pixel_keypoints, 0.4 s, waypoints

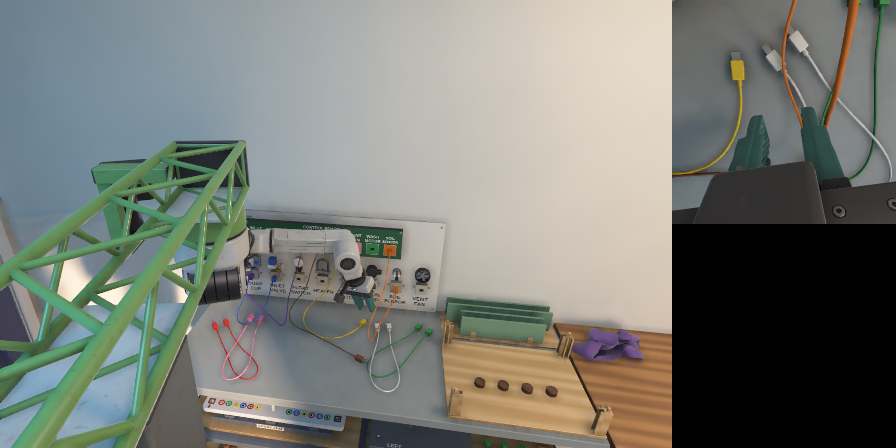R 98 265 1333, 30 76 57, 86 5 -51, 30. Base. Camera 930, 0 -91 -42

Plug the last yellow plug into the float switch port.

R516604560518627569531634571 B500500500
